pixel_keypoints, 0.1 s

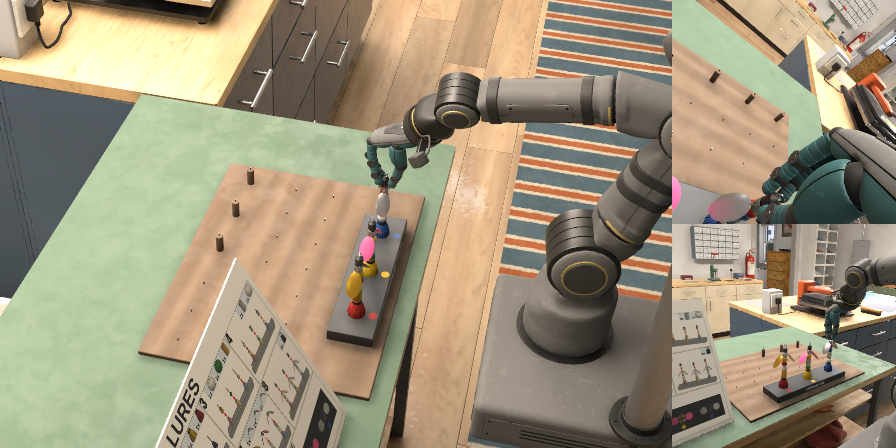R 75 -71 1694, -2 74 67, -78 -43 45, 9, tips 13 26 105, 20 46 106, 5 51 105. Base. Camera 1232, 3 -74 -67

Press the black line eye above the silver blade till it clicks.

R552339502553436503542429500t501511497i499496498m500495498
